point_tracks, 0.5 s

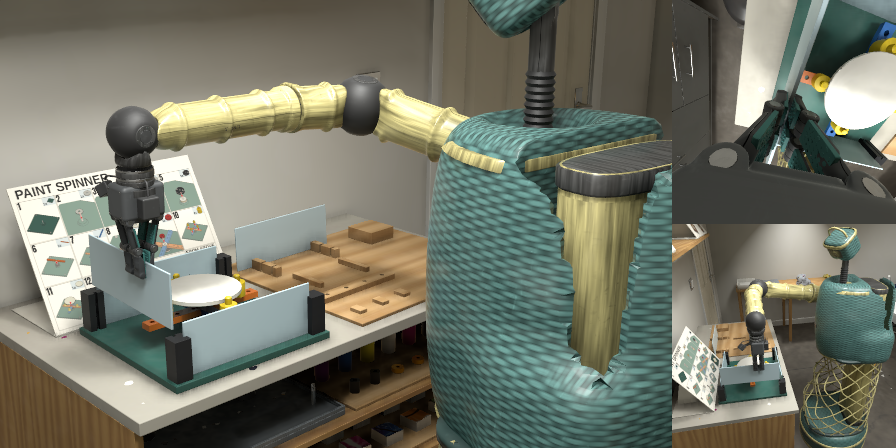R -336 70 1622, -1 95 30, 75 -19 64, 4. Base. Camera 731, -1 -96 -29
0: (135.3, 196.6, 1.586)
1: (132.6, 265.6, 1.614)
2: (144.8, 262.6, 1.629)
base: (0.000, 0.000, 0.000)

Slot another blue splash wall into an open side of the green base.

0: (135.6, 202.4, 1.591)
1: (134.4, 271.0, 1.619)
2: (144.7, 268.4, 1.632)
